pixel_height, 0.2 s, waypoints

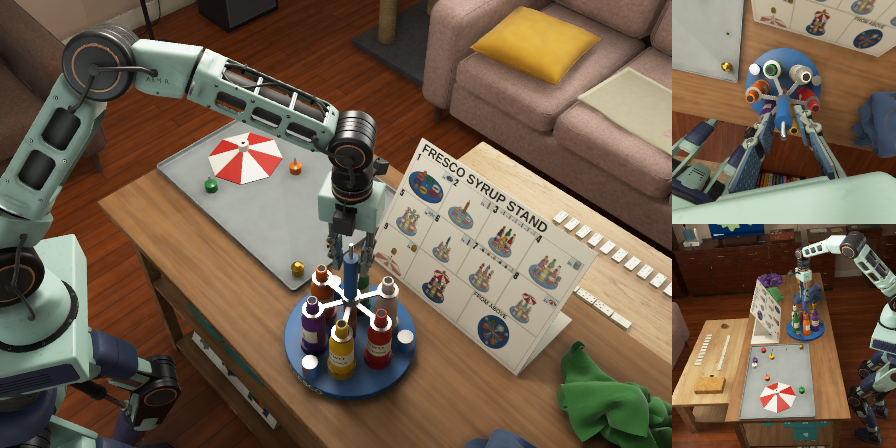R 20 915 697, 0 100 -1, 95 -1 -32, 37. Base. Camera 1184, -1 76 65, 100 1 0

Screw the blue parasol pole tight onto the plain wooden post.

R350260270500446500500
